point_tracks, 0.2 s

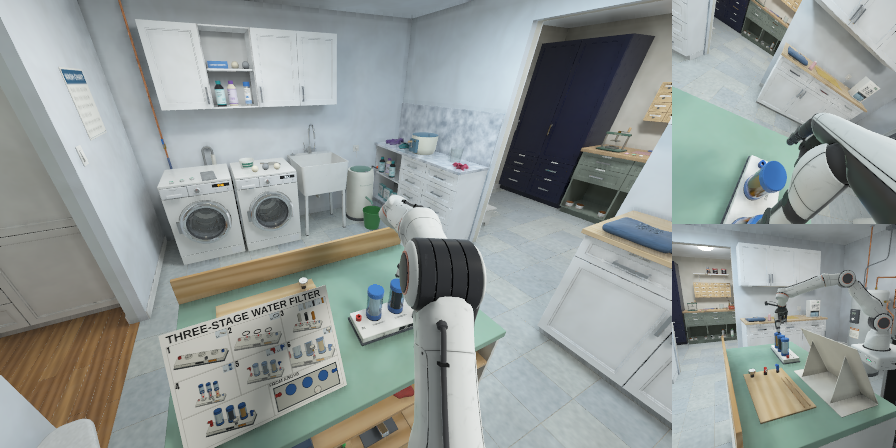R 303 168 935, -1 87 49, 98 -8 16, 96, tips 21 -13 176, 22 147 177, 9 62 106, -14 57 93, -30 56 85. Base. Camera 1644, 0 -88 -48
0: (425.5, 241.9, 0.876)
1: (404.2, 271.5, 0.926)
2: (434.3, 268.1, 0.945)
3: (0.021, -0.013, 0.176)
4: (0.022, 0.147, 0.177)
5: (0.009, 0.062, 0.106)
6: (-0.014, 0.057, 0.093)
7: (-0.030, 0.056, 0.085)
base: (0.000, 0.000, 0.000)

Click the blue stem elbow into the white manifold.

0: (421.9, 240.6, 0.874)
1: (403.5, 270.8, 0.921)
2: (427.5, 266.5, 0.945)
3: (0.021, 0.002, 0.177)
4: (0.022, 0.132, 0.178)
5: (0.009, 0.062, 0.105)
